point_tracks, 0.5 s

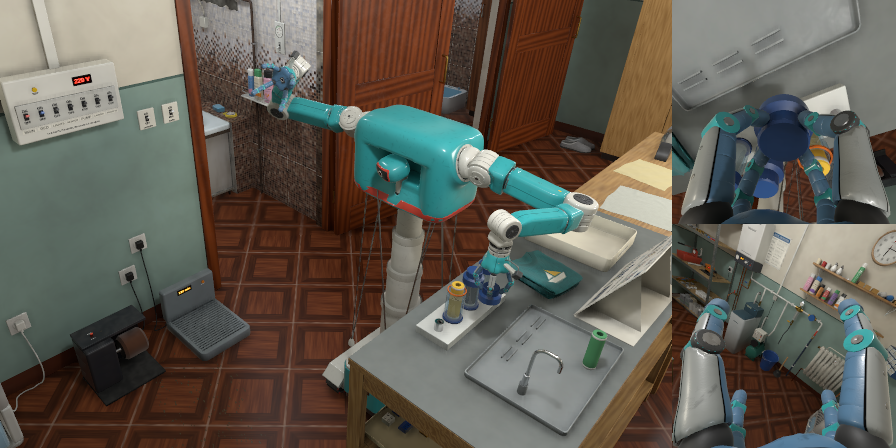R -203 -436 1766, -33 54 -77, -89 10 44, 126, tips 0 -73 123, 72 0 123, 0 72 123, -72 0 123. L 451 186 1600, -2 85 52, -38 48 -80, 42, tips 0 28 122, 28 0 122, 0 -28 122, -27 0 123. Base. Camera 1996, 2 -85 -52
0: (286.6, 74.4, 1.858)
1: (291.4, 82.3, 1.733)
2: (253.0, 91.6, 1.798)
3: (0.000, -0.073, 0.123)
4: (0.072, 0.000, 0.123)
5: (0.000, 0.072, 0.123)
6: (-0.072, 0.000, 0.123)
10: (497.4, 252.9, 1.538)
11: (488.6, 293.1, 1.576)
12: (491.8, 281.0, 1.625)
13: (0.000, 0.028, 0.122)
14: (0.028, 0.000, 0.122)
15: (0.000, -0.028, 0.122)
16: (-0.027, 0.000, 0.123)
base: (0.000, 0.000, 0.000)

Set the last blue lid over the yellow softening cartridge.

0: (286.6, 74.5, 1.859)
1: (291.4, 82.3, 1.734)
2: (253.1, 91.6, 1.798)
10: (468.5, 232.6, 1.566)
11: (460.0, 270.9, 1.611)
12: (464.9, 262.8, 1.647)
13: (0.000, 0.010, 0.115)
14: (0.003, 0.000, 0.110)
15: (0.000, -0.001, 0.110)
16: (-0.002, 0.000, 0.110)
